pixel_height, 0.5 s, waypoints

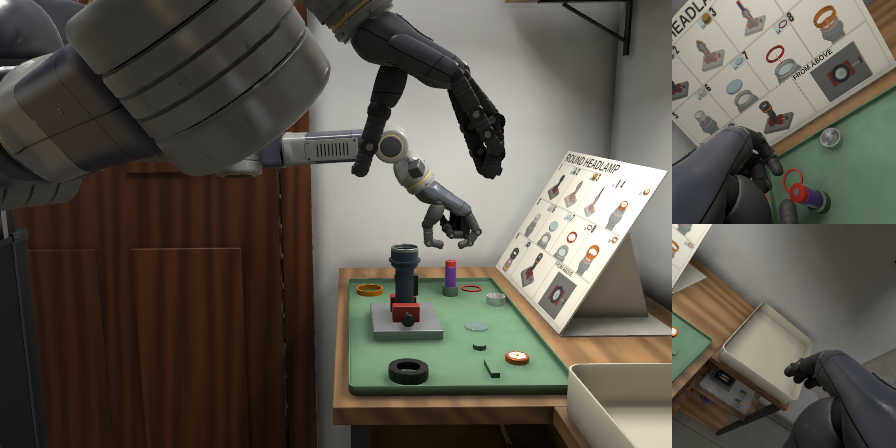R 82 56 582, 0 100 0, 100 0 -1, 96, tips 15 -12 123, 21 106 124, 4 106 125, -13 107 122, -28 104 102. L 216 280 1155, 0 100 0, -100 0 -8, 15, tips 17 -26 106, 17 -68 108, 6 -43 74, -10 -40 66, -21 -39 60. Base. Camera 372, 0 19 98, 100 2 0

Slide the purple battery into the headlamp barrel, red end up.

R422163316500500500500 L450268055500500500499t500500500i499500499m500500499l500500499
